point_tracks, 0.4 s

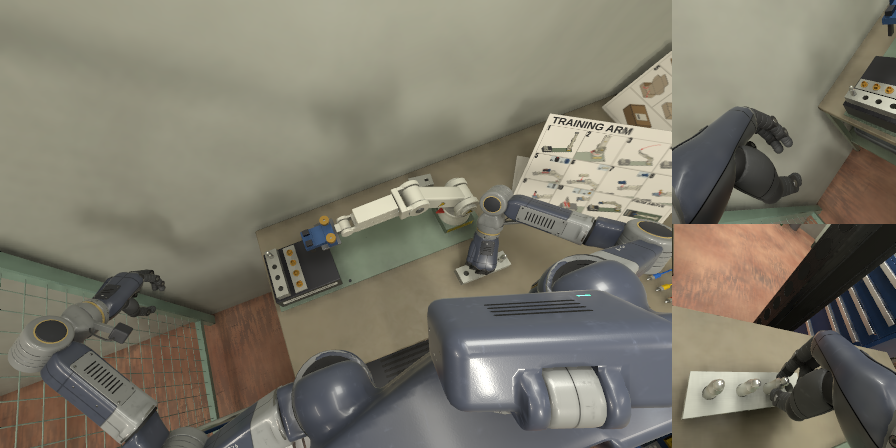R 432 126 985, 13 40 91, -18 91 -37, 3, tips 15 33 124, 16 58 126, 6 44 65, -9 41 57, -21 41 52. L -419 169 756, 12 39 91, -9 92 -39, 34, tips 15 -22 124, 24 -71 125, 6 -71 125, -10 -40 66, -21 -39 60. Base. Camera 1065, -13 -39 -91
0: (491.4, 252.4, 0.876)
1: (479.2, 261.4, 0.989)
2: (479.1, 268.7, 0.981)
3: (0.015, 0.033, 0.124)
4: (0.016, 0.058, 0.126)
5: (0.006, 0.044, 0.065)
6: (-0.009, 0.041, 0.057)
7: (-0.021, 0.041, 0.052)
10: (114.4, 285.1, 0.646)
11: (149.2, 308.6, 0.745)
12: (156.4, 285.1, 0.766)
13: (0.015, -0.022, 0.124)
14: (0.024, -0.071, 0.125)
15: (0.006, -0.071, 0.125)
16: (-0.010, -0.040, 0.066)
17: (-0.021, -0.039, 0.060)
base: (0.000, 0.000, 0.000)

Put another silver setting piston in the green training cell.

0: (490.8, 248.3, 0.839)
1: (478.4, 258.4, 0.952)
2: (478.0, 265.2, 0.944)
3: (0.016, 0.044, 0.121)
4: (0.018, 0.046, 0.121)
5: (0.006, 0.044, 0.063)
6: (-0.010, 0.042, 0.056)
7: (-0.021, 0.041, 0.051)
10: (114.4, 285.1, 0.646)
11: (149.2, 308.7, 0.745)
12: (156.4, 285.1, 0.766)
